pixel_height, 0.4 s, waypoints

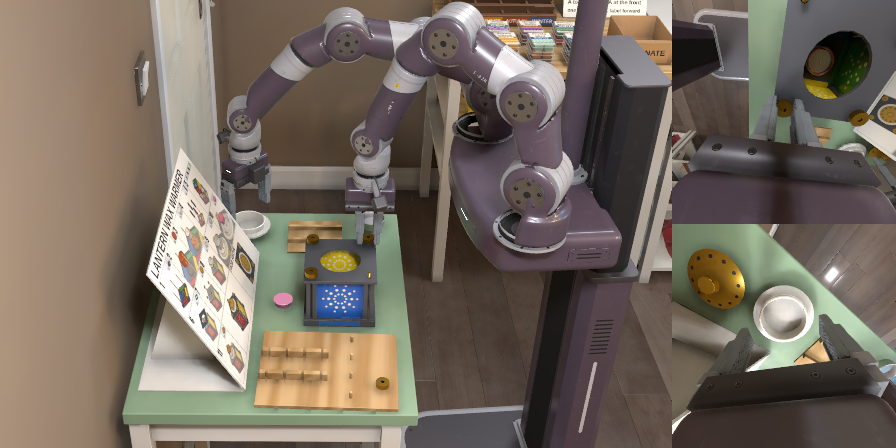R -179 1143 1755, 0 100 0, 68 0 73, 92. L 79 1080 1550, 0 100 0, -100 0 2, 23. Base. Camera 1213, 1 56 83, 100 -1 0

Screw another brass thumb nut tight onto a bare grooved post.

R246204070 L367235134500596500495 B500500500
